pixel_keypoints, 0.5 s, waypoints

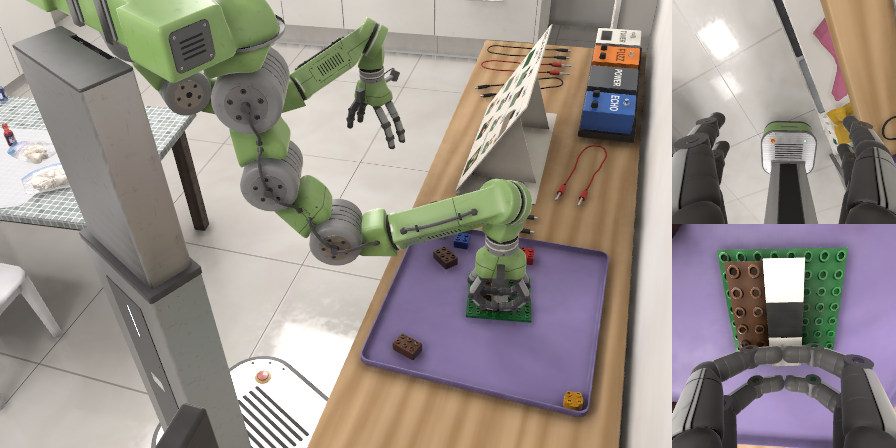R 322 159 1389, 10 78 61, 98 4 -21, 0, tips 18 -8 124, 18 6 124, -18 8 128, -18 -8 129. L 100 -237 1781, 9 77 64, 67 42 -60, 126, tips 18 74 147, 18 -74 147, -18 -74 147, -18 74 147. Base. Camera 1068, -9 -77 -64

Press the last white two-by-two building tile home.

R649513515632584513660581514t500480507i500521506m500520502r500480502 L537297500560376500519345500 B500500500
